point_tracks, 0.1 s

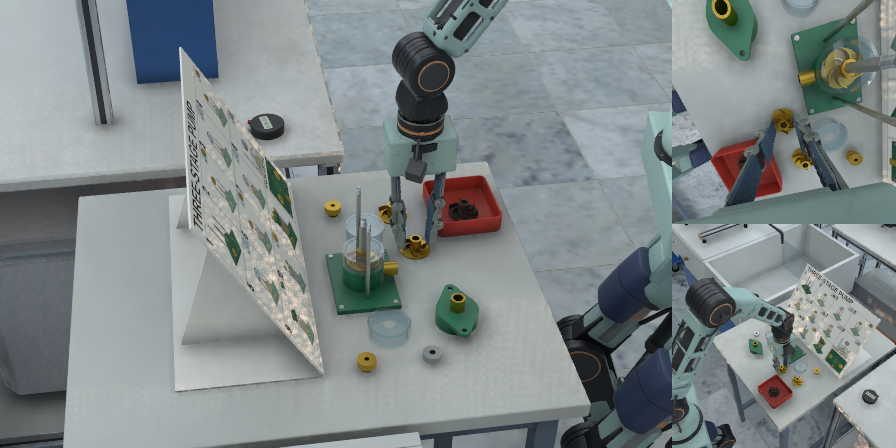R 117 11 1637, 1 78 62, -99 10 -11, 32. Base. Camera 1059, 0 -78 -62
0: (417.8, 163.3, 1.562)
1: (432.3, 228.7, 1.639)
2: (397.2, 232.1, 1.634)
base: (0.000, 0.000, 0.000)

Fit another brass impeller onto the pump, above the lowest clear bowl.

0: (417.8, 163.2, 1.562)
1: (423.9, 229.4, 1.638)
2: (405.6, 231.2, 1.635)
